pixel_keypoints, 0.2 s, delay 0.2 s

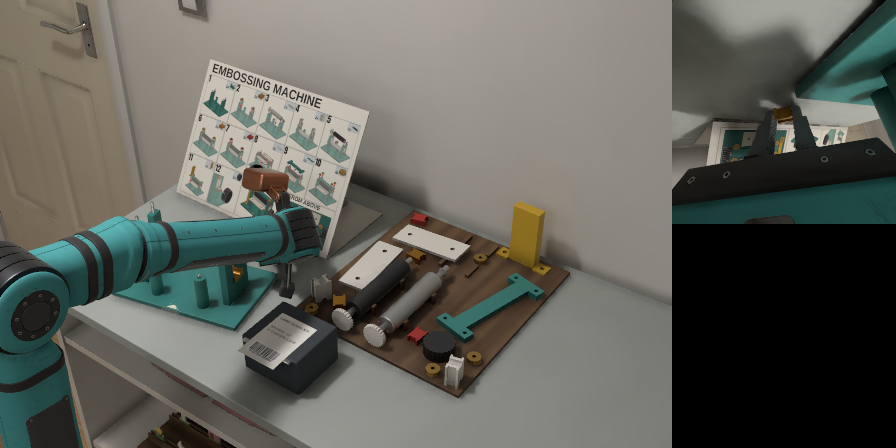R -103 64 1815, -13 20 97, -97 16 -17, 22. Base. Camera 1117, -3 -81 -58

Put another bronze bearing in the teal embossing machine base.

R452525497451541496441543498 B500500500
